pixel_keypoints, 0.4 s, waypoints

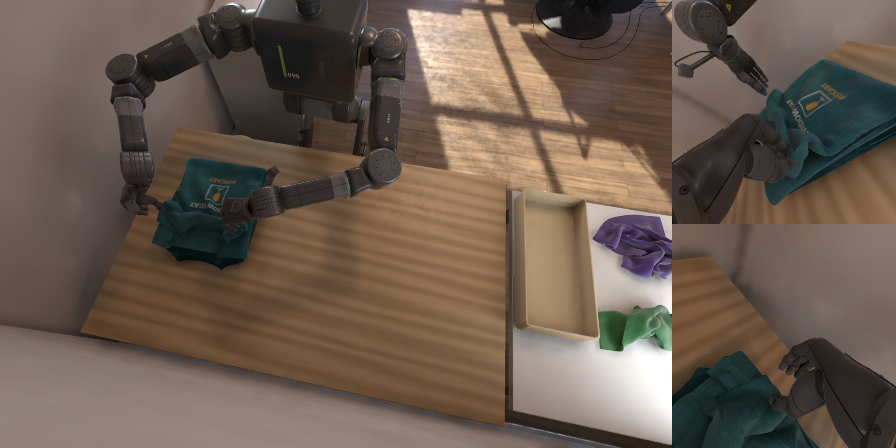R -561 -44 1049, 20 38 90, -98 15 15, 38, tips 15 21 124, 21 73 125, 4 73 125, -12 74 122, -28 76 109. L -285 -18 1030, -10 37 92, 97 23 2, 0, tips 16 -37 125, 22 -52 126, 5 -52 126, -12 -47 121, -27 -49 109. Base. Camera 1070, -1 -40 -92

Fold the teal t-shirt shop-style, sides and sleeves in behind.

R294454521332477518313482519t500500500i500500500m500500500r500500500l500500500 L398464500t505462480i497523490m499512494r500500500l500500500 B499500500
